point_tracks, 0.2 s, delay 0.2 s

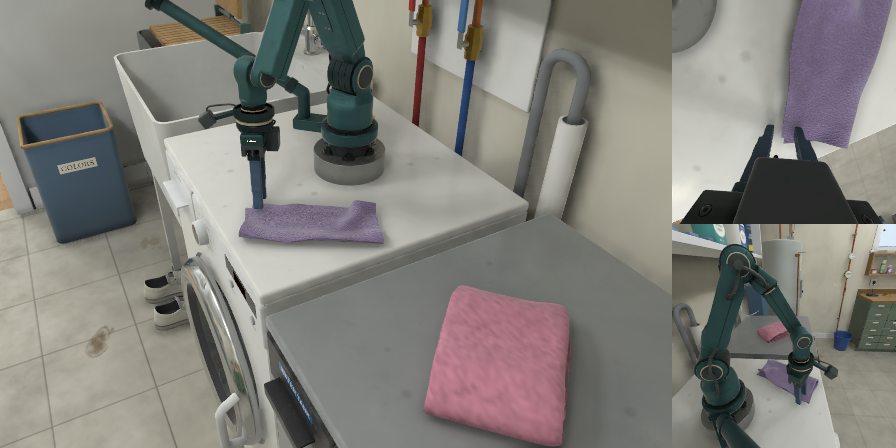R -141 -50 1041, -1 86 51, -4 51 -86, 29. Camera 595, 0 -81 -59
0: (254.7, 135.2, 0.980)
1: (260.8, 190.0, 1.062)
2: (256.7, 202.4, 1.020)

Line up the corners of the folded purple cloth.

0: (255.1, 141.5, 0.986)
1: (261.1, 195.6, 1.068)
2: (257.1, 208.1, 1.026)
